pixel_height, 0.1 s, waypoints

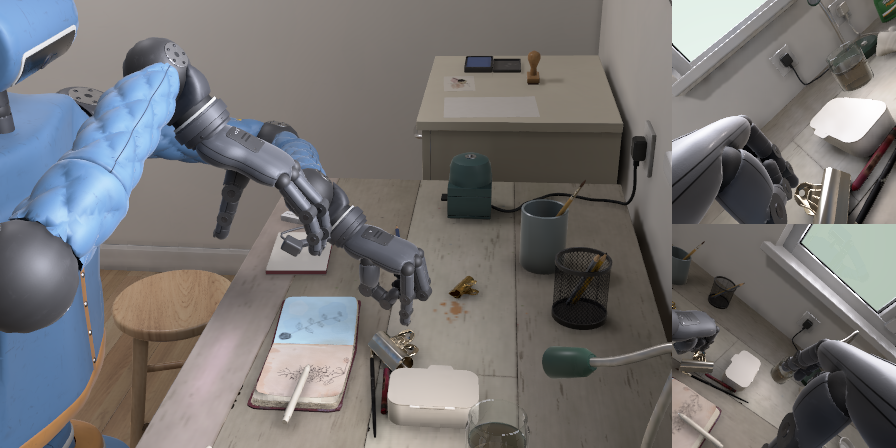R -98 431 891, 0 100 0, 98 0 -18, 96, tips 17 -13 122, 29 106 124, 6 107 125, -18 107 121. L 66 644 1040, 24 97 -11, -88 26 41, 0, tips 23 -44 81, 23 -47 124, 6 -43 75, -13 -41 67. Camera 708, -2 43 90, 100 5 0

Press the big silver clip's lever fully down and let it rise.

R270229278 L405324047500500500500t500500500i500500500m500500500r500500501
